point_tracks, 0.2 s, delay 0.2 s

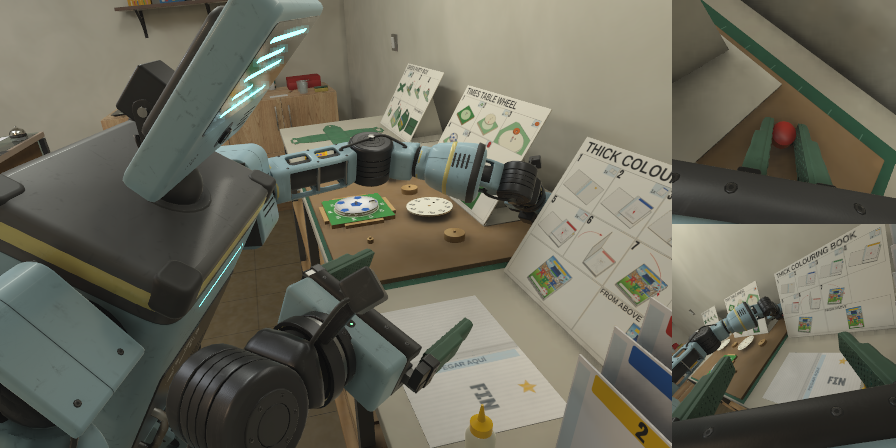R 71 69 453, 65 -24 72, 72 51 -48, 110. L 500 -13 1087, 62 35 70, 66 25 -71, 23. Base. Camera 520, -9 -90 -42
0: (325.7, 346.7, 0.367)
1: (358.0, 257.3, 0.484)
2: (462.8, 334.7, 0.422)
10: (529.9, 198.1, 1.003)
11: (555.6, 219.8, 1.072)
12: (537.7, 215.4, 1.102)
base: (0.000, 0.000, 0.000)

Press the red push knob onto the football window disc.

10: (530.4, 189.9, 0.995)
11: (553.7, 211.8, 1.068)
12: (540.5, 208.7, 1.090)
